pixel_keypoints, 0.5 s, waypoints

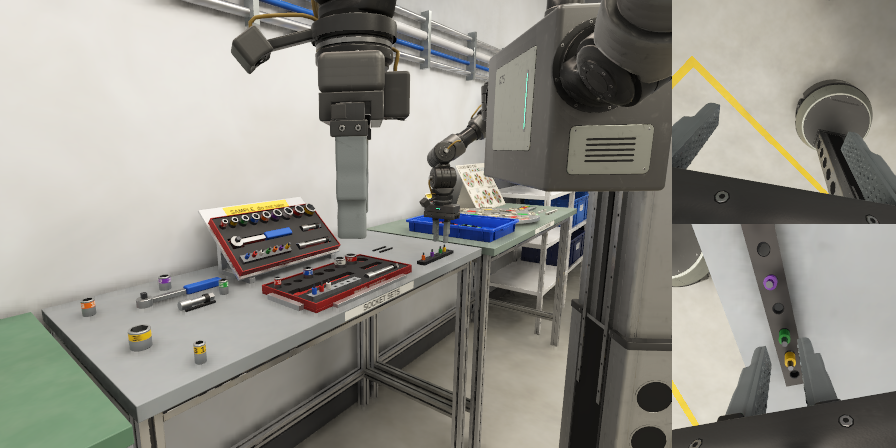R 361 50 1385, 2 98 18, -74 -11 67, 26. L 17 -12 356, 2 98 18, 9 -18 98, 110. Base. Camera 1255, -2 -98 -18

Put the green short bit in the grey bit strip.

R604484505 L517264500 B500500500
